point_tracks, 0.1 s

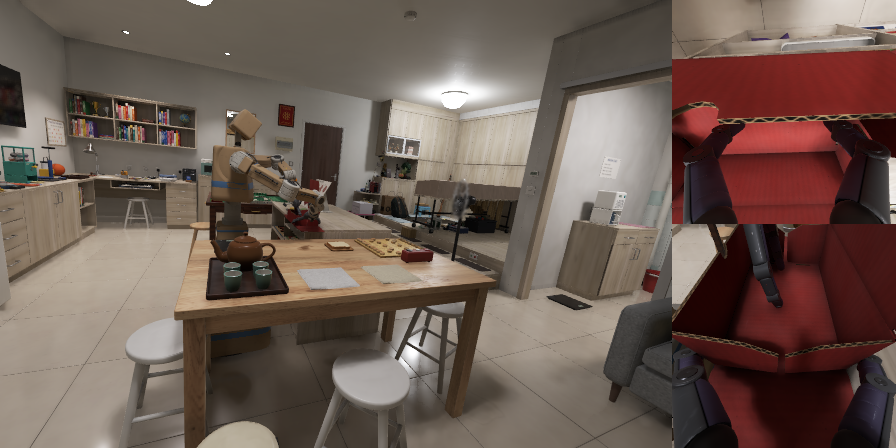R -192 -8 1830, -35 38 86, 93 1 37, 126, tips 0 -90 135, 0 86 139. L -255 -35 1952, 19 94 30, -36 -21 91, 92, tips 0 55 146, 0 -54 145. Base. Camera 386, 9 -98 -19
0: (310.5, 214.3, 1.727)
1: (294.6, 221.6, 1.803)
2: (316.2, 221.9, 1.857)
3: (0.000, -0.090, 0.135)
4: (0.000, 0.086, 0.139)
10: (294.5, 201.5, 1.917)
11: (296.6, 216.5, 2.003)
12: (300.5, 219.7, 1.901)
13: (0.000, 0.055, 0.146)
14: (0.000, -0.054, 0.145)
base: (0.000, 0.000, 0.000)

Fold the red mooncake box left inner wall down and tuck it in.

0: (310.3, 214.8, 1.729)
1: (294.2, 222.1, 1.804)
2: (315.8, 222.5, 1.859)
3: (0.000, -0.082, 0.139)
4: (0.000, 0.072, 0.146)
10: (294.5, 201.1, 1.917)
11: (296.6, 216.1, 2.002)
12: (300.3, 219.2, 1.904)
13: (0.000, 0.052, 0.146)
14: (0.000, -0.052, 0.146)
